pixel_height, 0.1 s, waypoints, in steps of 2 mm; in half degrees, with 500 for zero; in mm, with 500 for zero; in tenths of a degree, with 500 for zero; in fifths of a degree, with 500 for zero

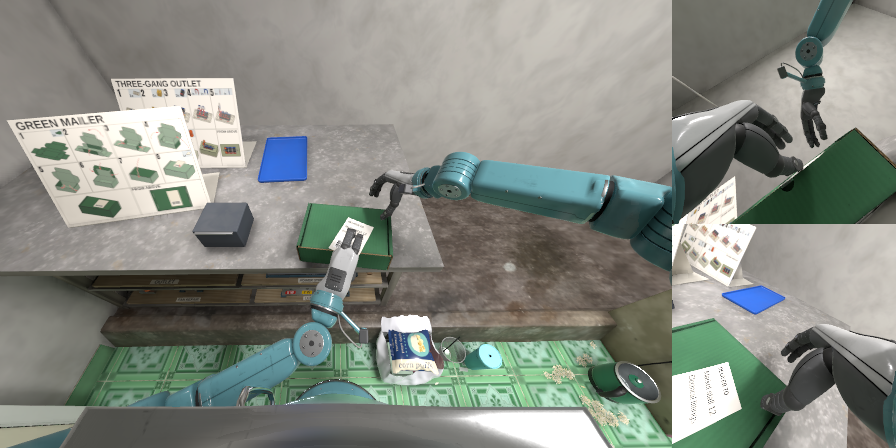R 117 436 431, -39 92 -3, -19 -5 98, 68, tips 14 6 124, 21 90 125, 4 89 125. L 45 434 296, 29 42 86, -13 91 -40, 28, tips 16 -23 126, 21 -66 126, 4 -65 126. Base. Head 0 50. Camera 1391, 0 77 64, 100 0 0

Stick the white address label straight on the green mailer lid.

R381218479511515507501t501499500i500499500m500499500 L347257474500509500513t499512500i500500499m500500500 B499500500 E501501
